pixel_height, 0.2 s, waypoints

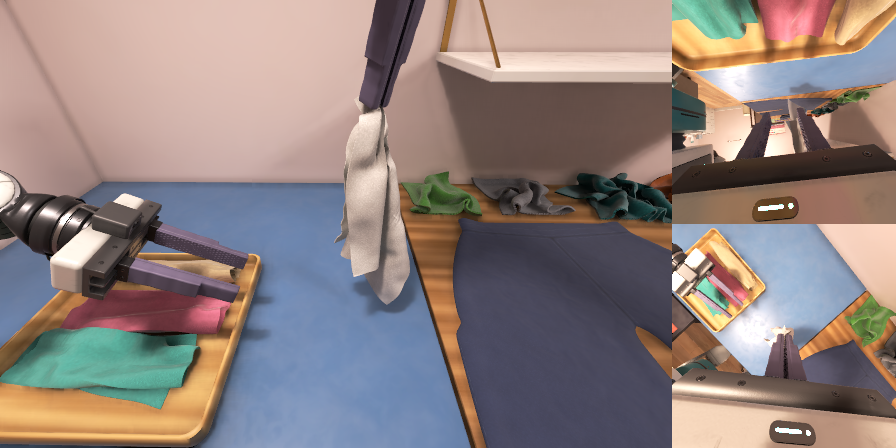R 43 61 325, -17 96 21, 77 0 63, 3. L -139 277 265, 88 47 6, -6 0 100, 49. Base. Head 8 36. Camera 407, 0 59 81, 100 0 0

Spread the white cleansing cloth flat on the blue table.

R375092345500500500501 L232274130 B500500500 E500500
